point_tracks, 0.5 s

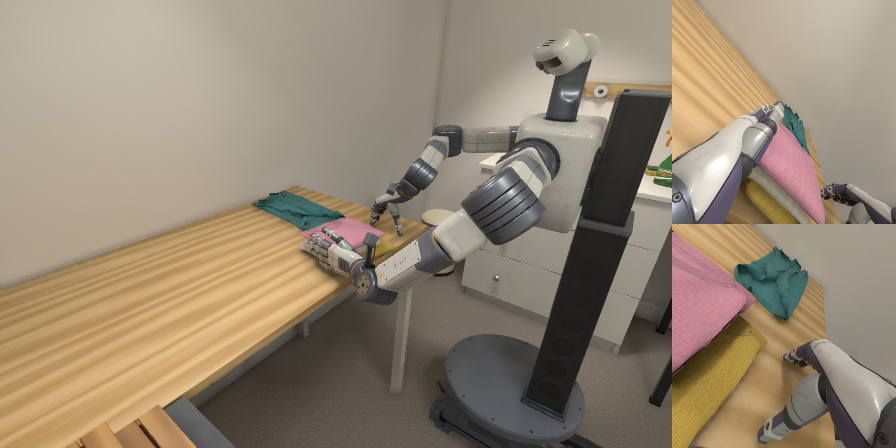R 158 7 1202, 0 91 42, -66 -32 68, 96, tips 15 -12 123, 21 101 126, 4 106 125, -12 106 122, -28 104 102. L 39 40 1001, 27 -38 88, 96 8 -26, 30, tips 55 -104 74, 27 -144 97, 4 -153 102, -18 -146 97, -40 -123 85. Base. Camera 1315, 1 -91 -42
0: (386.7, 189.8, 1.151)
1: (398.6, 231.2, 1.162)
2: (371.2, 219.6, 1.241)
3: (0.015, -0.012, 0.123)
4: (0.021, 0.101, 0.126)
5: (0.004, 0.106, 0.125)
6: (-0.012, 0.106, 0.122)
7: (-0.028, 0.104, 0.102)
10: (337.7, 259.2, 0.895)
11: (358.6, 239.0, 0.995)
12: (340.4, 237.3, 1.007)
13: (0.055, -0.104, 0.074)
14: (0.027, -0.144, 0.097)
15: (0.004, -0.153, 0.102)
16: (-0.018, -0.146, 0.097)
17: (-0.040, -0.123, 0.085)
base: (0.000, 0.000, 0.000)

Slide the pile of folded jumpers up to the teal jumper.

4: (0.021, 0.105, 0.124)
5: (0.004, 0.107, 0.125)
6: (-0.012, 0.107, 0.122)
7: (-0.028, 0.105, 0.102)
10: (346.1, 254.9, 0.914)
11: (365.9, 235.4, 1.014)
12: (348.0, 233.8, 1.027)
14: (0.027, -0.143, 0.097)
16: (-0.017, -0.145, 0.097)
